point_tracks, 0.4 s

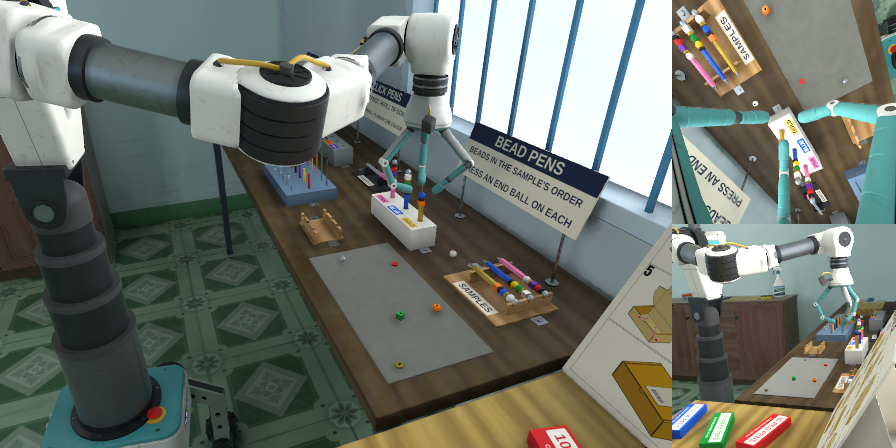R 164 -47 910, 1 89 46, -78 -29 56, 42, tips 0 -28 168, 24 14 168, -24 14 168. Base. Camera 506, 0 -89 -46
0: (424.7, 138.2, 0.854)
1: (434.3, 202.7, 0.893)
2: (405.9, 194.4, 0.928)
3: (0.000, -0.028, 0.168)
4: (0.024, 0.014, 0.168)
5: (-0.024, 0.014, 0.168)
base: (0.000, 0.000, 0.000)

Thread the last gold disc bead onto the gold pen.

0: (419.4, 178.6, 0.782)
1: (430.2, 247.1, 0.819)
2: (399.4, 236.4, 0.854)
